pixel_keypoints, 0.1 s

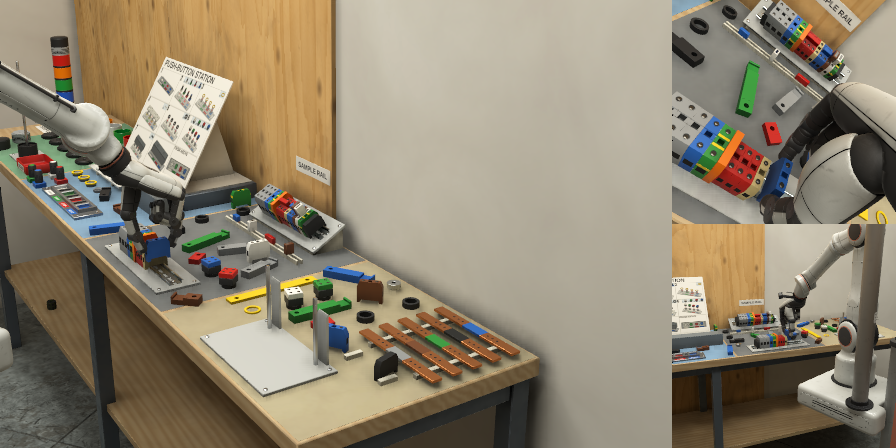R -368 36 1887, 0 94 33, 84 -18 52, 26, tips 20 34 176, 21 99 177, 9 64 89, -14 61 79, -31 59 72. Base. Camera 1532, 0 -94 -34

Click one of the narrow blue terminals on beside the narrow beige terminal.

R317445501315531503329526499t502527493i504475493m500500500r500500500l501500500 B500500500
